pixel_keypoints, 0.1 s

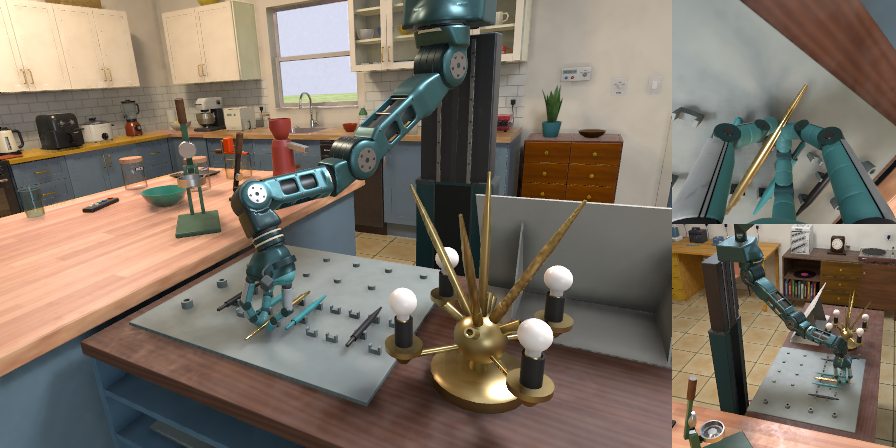R -146 193 863, -19 95 25, -87 -28 40, 3, tips 0 -17 153, 4 2 148, -6 3 151. Base. Camera 481, -6 -95 -31

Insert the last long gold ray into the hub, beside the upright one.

R435549494437640486414624502t500534477i471483471m536479463 B500500500
